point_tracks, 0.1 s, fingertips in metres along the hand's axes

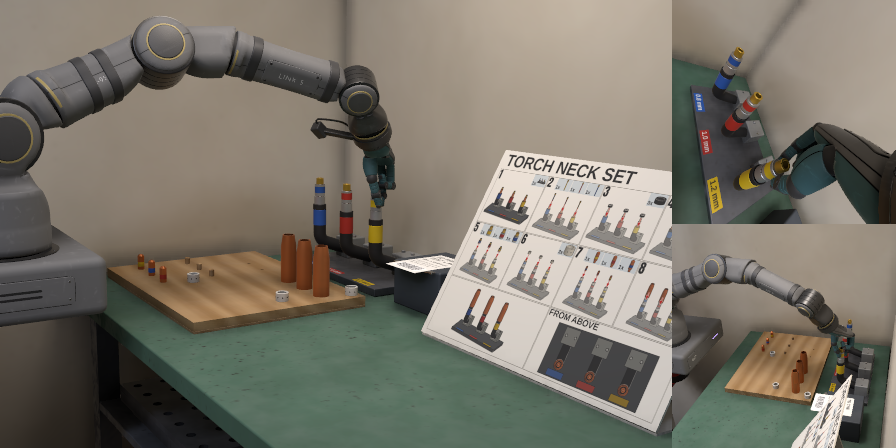R 74 -41 1544, 0 99 16, 48 -14 87, 3, tips 7 28 104, 14 50 105, 6 37 59. Base. Camera 396, 1 -98 -18
0: (378.4, 129.6, 1.525)
1: (374.9, 200.2, 1.534)
2: (380.9, 198.7, 1.554)
3 thumb: (0.007, 0.028, 0.104)
4 index: (0.014, 0.050, 0.105)
5 middle: (0.006, 0.037, 0.059)
base: (0.000, 0.000, 0.000)

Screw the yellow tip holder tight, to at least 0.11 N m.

0: (377.4, 129.4, 1.526)
1: (372.7, 200.2, 1.531)
2: (380.7, 198.2, 1.558)
3 thumb: (0.014, 0.020, 0.105)
4 index: (0.013, 0.055, 0.105)
5 middle: (0.006, 0.037, 0.058)
